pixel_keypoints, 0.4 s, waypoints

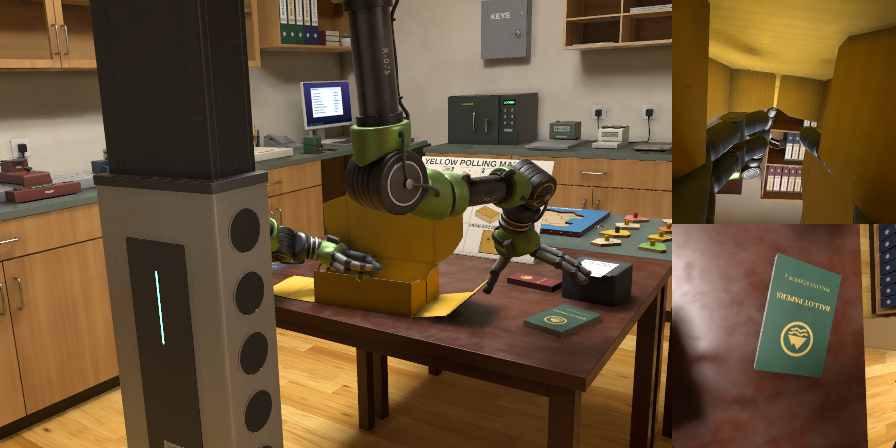R 409 132 1297, 44 86 25, 75 -21 -62, 126, tips 0 -105 125, 12 102 129, -12 100 130. L 85 107 1517, 84 31 -45, 52 -17 84, 25, tips 0 22 146, 12 -21 147, -12 -20 147. Base. Camera 501, -4 -98 -21

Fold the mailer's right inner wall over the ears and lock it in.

R660543521648623519713611523t500499499i500500500m500501499 L492547498538566496530573500t500500500i500501499m500500500 B500500500
